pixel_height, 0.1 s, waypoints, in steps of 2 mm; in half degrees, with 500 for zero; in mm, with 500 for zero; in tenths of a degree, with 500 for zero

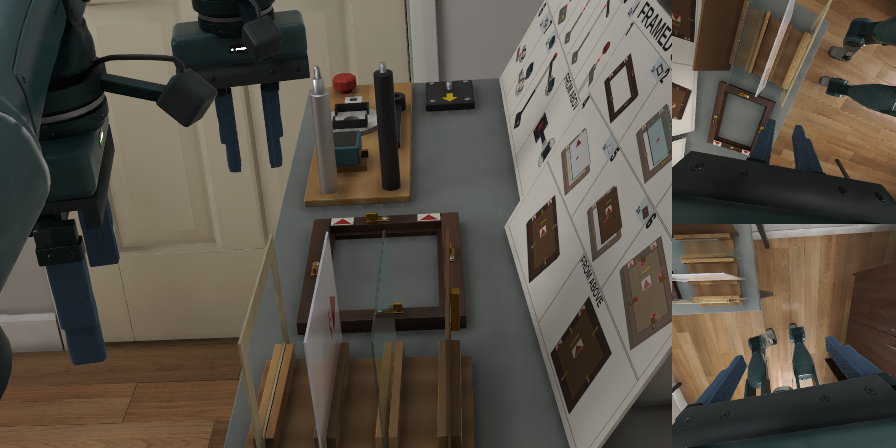R -190 362 612, 0 100 0, 11 0 -99, 110. L -109 401 898, -1 100 0, -99 -1 -10, 25. Base. Camera 1415, -4 47 88, 100 9 0

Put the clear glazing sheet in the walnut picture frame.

R093291527 L264158506500467499500 B500500500
